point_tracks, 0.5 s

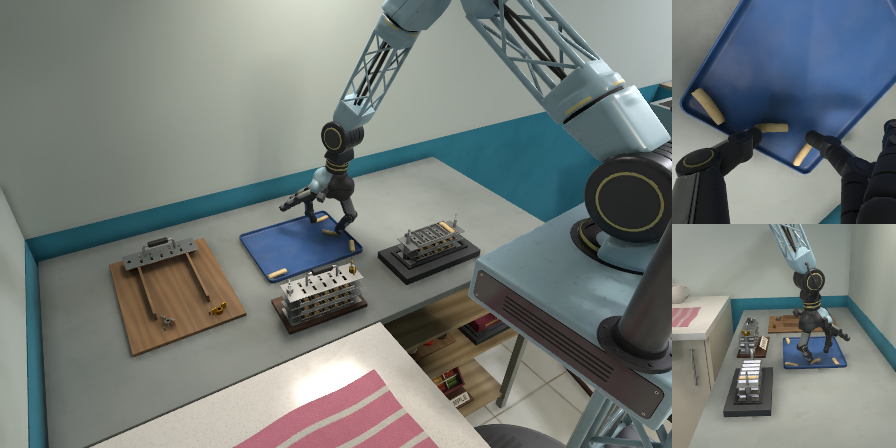R -28 -7 1313, -16 78 60, -90 -37 24, 58, tips 0 -41 176, 30 125 157, 0 40 178, -30 124 157. Base. Camera 1590, 1 -83 -56
0: (331.9, 185.7, 1.240)
1: (337.6, 225.6, 1.303)
2: (313.3, 215.6, 1.322)
3: (0.000, -0.041, 0.176)
4: (0.030, 0.125, 0.157)
5: (0.000, 0.040, 0.178)
6: (-0.030, 0.124, 0.157)
base: (0.000, 0.000, 0.000)

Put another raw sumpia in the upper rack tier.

0: (329.6, 186.8, 1.244)
1: (340.8, 226.8, 1.300)
2: (315.9, 219.6, 1.325)
3: (0.000, -0.042, 0.176)
6: (-0.030, 0.125, 0.157)
